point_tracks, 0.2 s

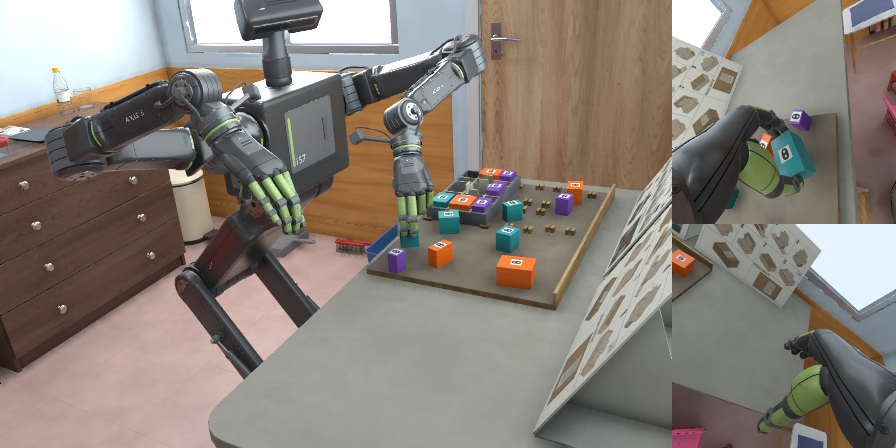R -104 -14 1050, 10 91 41, 79 18 -58, 96, tips 15 -12 123, 21 106 124, 4 106 125, -13 107 122, -28 104 102. L 146 -1 1374, 10 91 41, -1 -41 91, 60, tips 15 -9 124, 24 -84 125, 6 -85 125, -10 -40 61, -21 -40 55. Camera 658, -10 -91 -41
0: (257.7, 141.4, 1.001)
1: (242.6, 208.0, 1.084)
2: (296.8, 220.6, 1.017)
3: (0.015, -0.012, 0.123)
4: (0.021, 0.106, 0.124)
5: (0.004, 0.106, 0.125)
6: (-0.013, 0.107, 0.122)
7: (-0.028, 0.104, 0.102)
10: (402.1, 167.6, 1.325)
11: (403.9, 214.6, 1.411)
12: (407.9, 230.5, 1.337)
13: (0.015, -0.009, 0.124)
14: (0.024, -0.084, 0.125)
15: (0.006, -0.085, 0.125)
16: (-0.010, -0.040, 0.061)
17: (-0.021, -0.040, 0.055)

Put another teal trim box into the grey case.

0: (257.3, 141.3, 1.001)
1: (242.2, 208.0, 1.084)
2: (296.4, 220.5, 1.017)
10: (408.2, 148.9, 1.339)
11: (410.9, 197.8, 1.418)
12: (412.5, 210.0, 1.359)
13: (0.015, -0.017, 0.124)
14: (0.024, -0.080, 0.126)
15: (0.006, -0.081, 0.125)
16: (-0.010, -0.040, 0.058)
17: (-0.021, -0.040, 0.053)
